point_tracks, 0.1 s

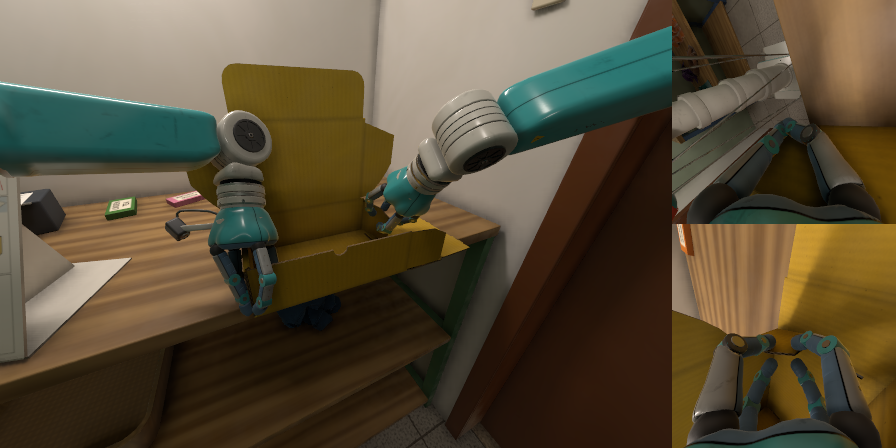R 93 -16 441, -28 40 87, -29 83 -48, 28, tips 0 -21 122, 19 0 122, 0 20 122, -20 0 122. L -115 105 295, 8 100 -4, -73 9 67, 18, tips 0 6 126, 0 0 126, 0 -25 119, -19 0 125. Base. Head -16 28. Camera 1102, 0 -89 -46
0: (419.4, 180.3, 0.336)
1: (384.4, 205.2, 0.452)
2: (379.7, 225.1, 0.429)
3: (0.000, -0.021, 0.122)
4: (0.019, 0.000, 0.122)
5: (0.000, 0.020, 0.122)
6: (-0.020, 0.000, 0.122)
10: (242.1, 212.6, 0.300)
11: (241.3, 300.9, 0.308)
12: (255.0, 305.3, 0.282)
13: (0.000, 0.006, 0.126)
14: (0.000, 0.000, 0.126)
15: (0.000, -0.025, 0.119)
16: (-0.019, 0.000, 0.125)
base: (0.000, 0.000, 0.000)
head: (-0.276, 0.485)

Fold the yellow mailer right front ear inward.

0: (431.1, 168.8, 0.314)
1: (393.1, 189.2, 0.441)
2: (384.2, 229.6, 0.396)
3: (0.000, -0.048, 0.123)
4: (0.048, 0.000, 0.123)
5: (0.000, 0.048, 0.123)
6: (-0.049, 0.000, 0.123)
10: (244.7, 222.5, 0.309)
11: (243.8, 310.6, 0.306)
12: (252.3, 313.3, 0.291)
13: (0.000, -0.024, 0.103)
14: (-0.036, 0.000, 0.094)
16: (-0.013, 0.000, 0.124)
